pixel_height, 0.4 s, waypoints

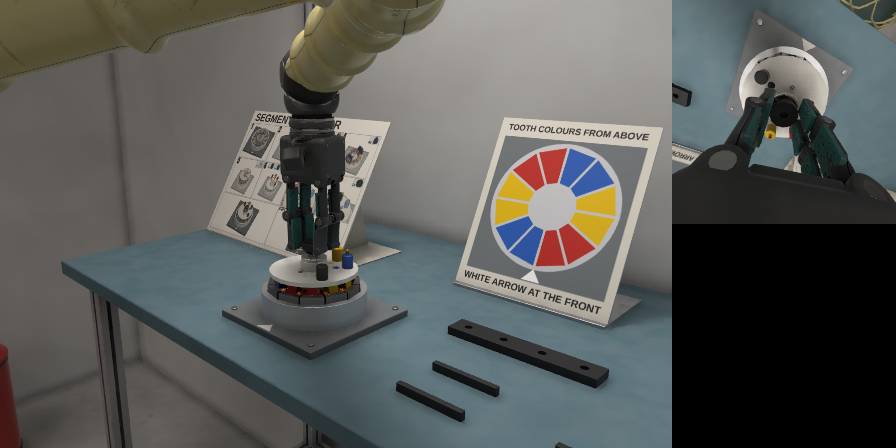R -33 242 839, 0 100 0, -81 0 58, 33. Base. Camera 368, 0 26 97, 100 0 0

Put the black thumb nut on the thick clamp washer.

R314238123500500500490 B500500500
